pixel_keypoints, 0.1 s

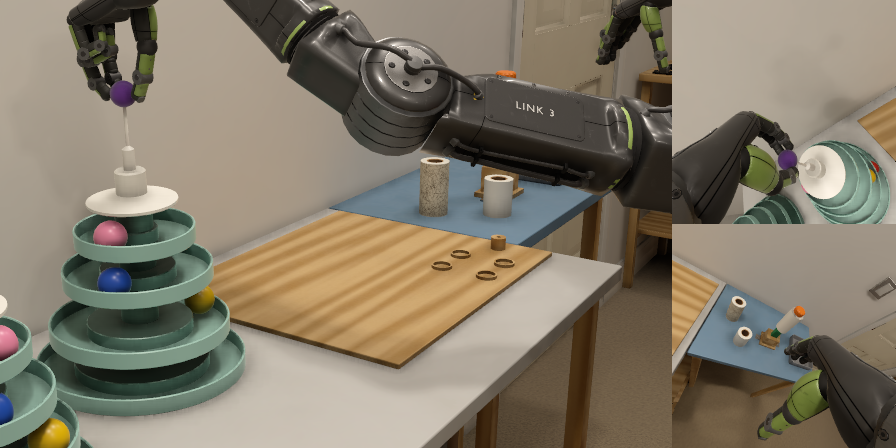R 492 -270 1670, 0 95 30, -64 -23 73, 96, tips 15 -12 123, 21 106 124, 4 106 125, -13 107 122, -28 104 102. L -237 -153 1127, 0 95 31, 85 16 -51, 23, tips 16 -27 124, 24 -64 125, 6 -66 126, -10 -43 56, -22 -42 51. Base. Camera 543, 1 -95 -30

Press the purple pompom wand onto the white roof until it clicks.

R800149500 L281137499298296503280293496t500484495i499508498m500507497r500500500l500500500 B500500500
